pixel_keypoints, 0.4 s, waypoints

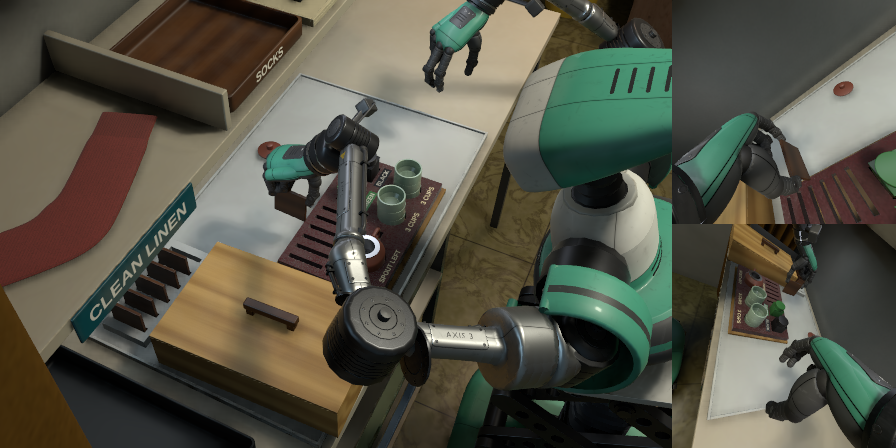R 224 -282 1445, -1 65 76, -83 41 -36, 62, tips 15 8 124, 24 85 125, 6 85 125, -10 40 66, -22 39 59. L -78 -54 1296, -8 62 78, 90 38 -22, 38, tips 15 -10 124, 15 -81 125, 6 -45 63, -10 -42 56, -22 -42 51. Base. Camera 1866, 0 -65 -76

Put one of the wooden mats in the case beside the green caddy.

R623199500632267501597291499t500500500i500500500m500499500r500500500l500500500 L506369518511448519489433516t501477497i502522496m500500500r499499499l501501501 B500500500
